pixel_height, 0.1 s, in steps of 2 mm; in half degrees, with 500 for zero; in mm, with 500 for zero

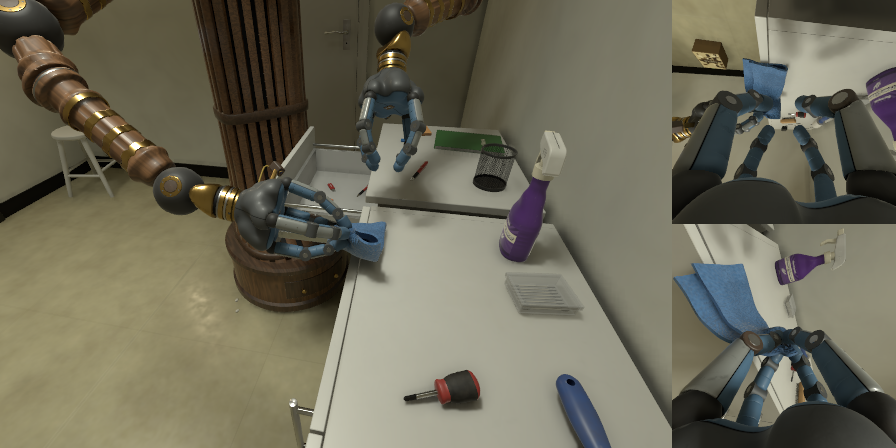R 5 344 451, 97 23 -11, 1 -46 -89, 6, tips 0 -11 181, 10 -2 179, 0 15 178, -16 6 180. L 101 280 604, -7 76 -64, 75 46 47, 50, tips 0 35 179, 35 0 179, 0 -35 179, -35 0 179. Camera 1223, 0 59 81, 100 1 0

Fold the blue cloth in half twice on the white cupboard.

R337238436517506497494t500520488i476502484m500479487r525495484 L386159471500500500501t500500500i500500499m500499500r499500500
